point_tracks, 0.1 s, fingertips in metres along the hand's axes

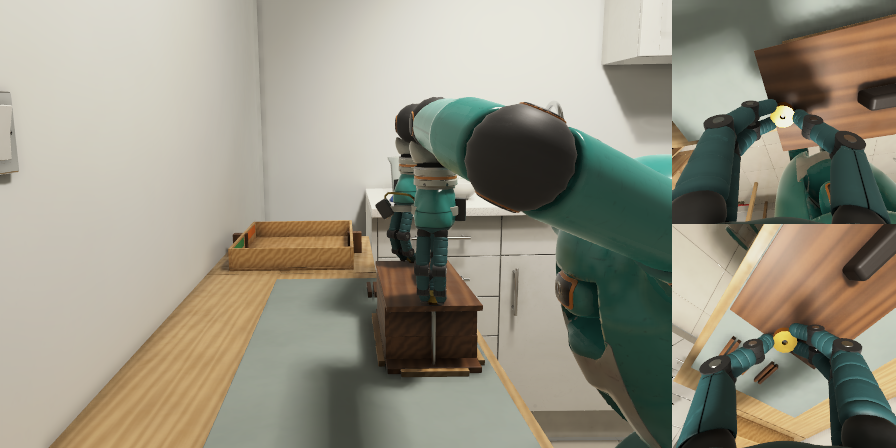R 144 52 1092, 1 98 18, -73 13 -67, 17, tips 0 -19 144, 12 14 146, -12 16 146. L 140 94 845, 1 99 17, 27 -16 95, 16, tips 0 17 145, 12 -15 146, -12 -15 146. Base. Camera 1197, -2 -99 -17
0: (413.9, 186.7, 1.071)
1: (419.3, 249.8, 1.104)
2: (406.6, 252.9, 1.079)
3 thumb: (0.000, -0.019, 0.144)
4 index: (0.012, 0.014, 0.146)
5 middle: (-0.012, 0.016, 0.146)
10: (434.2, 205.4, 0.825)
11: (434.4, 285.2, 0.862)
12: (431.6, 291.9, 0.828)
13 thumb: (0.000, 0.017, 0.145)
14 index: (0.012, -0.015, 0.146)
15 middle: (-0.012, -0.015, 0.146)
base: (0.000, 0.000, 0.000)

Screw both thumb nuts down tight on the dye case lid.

0: (413.3, 186.7, 1.071)
1: (418.2, 250.8, 1.095)
2: (407.2, 251.6, 1.090)
3 thumb: (0.000, 0.000, 0.136)
4 index: (0.012, 0.000, 0.140)
5 middle: (-0.012, 0.001, 0.141)
10: (433.6, 206.1, 0.825)
11: (434.4, 287.4, 0.854)
12: (430.4, 291.1, 0.836)
13 thumb: (0.000, -0.009, 0.133)
14 index: (0.012, 0.003, 0.139)
15 middle: (-0.012, 0.004, 0.138)
